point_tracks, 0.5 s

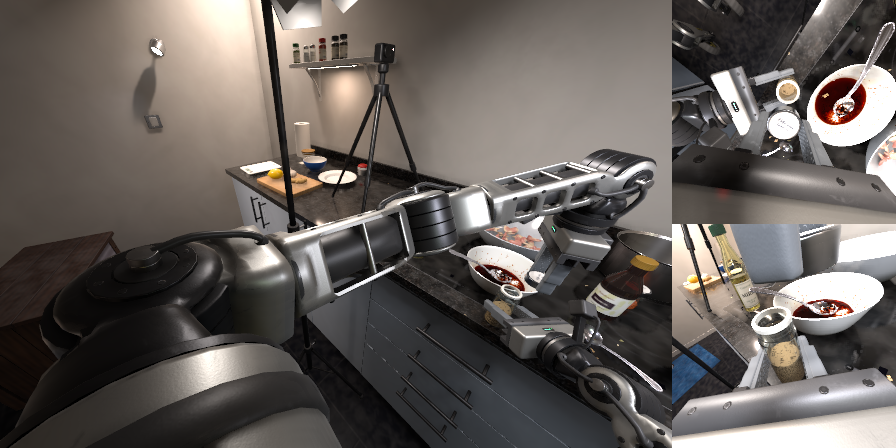R 371 185 505, -5 -24 97, 100 -2 4, 39. L 400 105 436, 0 85 52, 43 -47 77, 43. Base. Head 55 32. Camera 474, 0 -85 -53
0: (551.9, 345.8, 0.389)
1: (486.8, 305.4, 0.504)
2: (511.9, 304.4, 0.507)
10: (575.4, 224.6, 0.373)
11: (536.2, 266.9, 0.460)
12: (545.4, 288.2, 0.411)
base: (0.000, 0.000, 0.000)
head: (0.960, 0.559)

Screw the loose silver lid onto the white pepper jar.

0: (552.1, 345.8, 0.389)
1: (488.2, 305.3, 0.504)
2: (510.7, 304.5, 0.507)
10: (575.4, 224.6, 0.373)
11: (536.6, 267.8, 0.458)
12: (544.9, 287.1, 0.414)
